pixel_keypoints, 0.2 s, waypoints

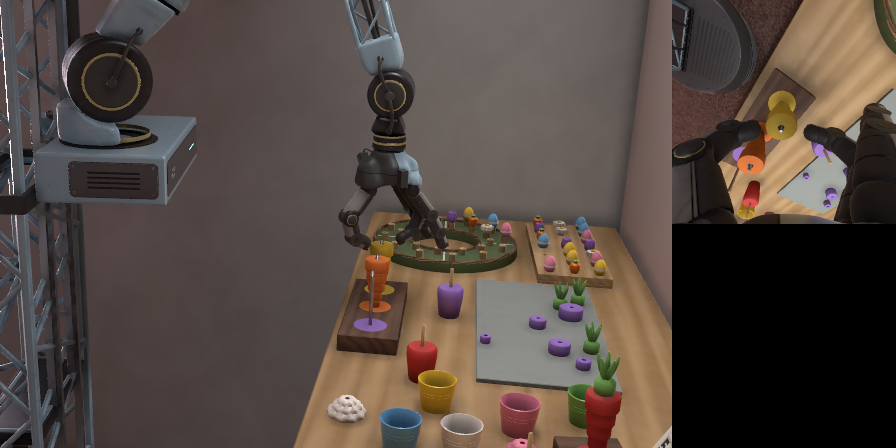R 88 34 1662, -3 95 30, 91 -9 40, 53, tips 0 -41 162, 30 109 169, 0 35 162, -30 106 171. Base. Camera 636, 3 -96 -29

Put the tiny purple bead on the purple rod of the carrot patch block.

R558416488536515486572508490t500502499i500509493m500502501r500516489
